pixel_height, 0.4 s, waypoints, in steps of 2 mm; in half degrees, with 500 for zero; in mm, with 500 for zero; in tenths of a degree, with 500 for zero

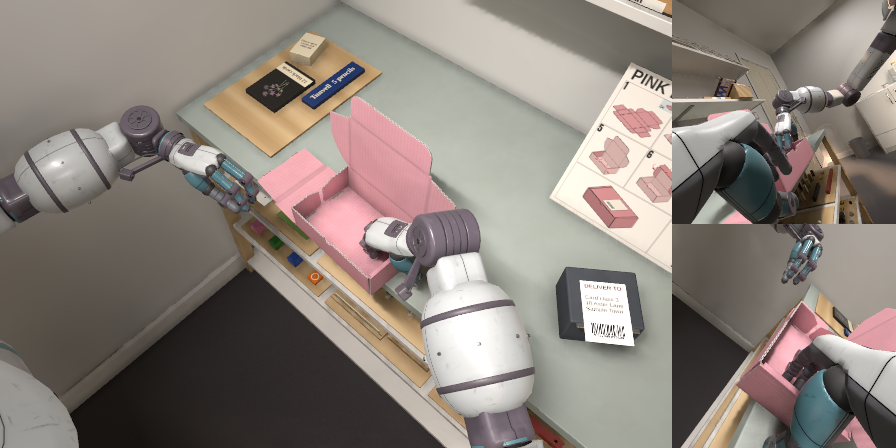R 49 950 549, 14 99 8, -69 4 72, 77, tips 21 12 153, 30 111 155, 5 107 155. L -264 914 686, 57 73 -38, -68 67 28, 25, tips 22 -35 153, 30 -80 155, 6 -81 154. Base. Camera 1780, -6 82 56, 100 7 0

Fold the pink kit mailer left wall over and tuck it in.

R392264415502499496506t499496500i500501500m500501500 L227201416496510473500t500500500i500500500m500500500 B500500500
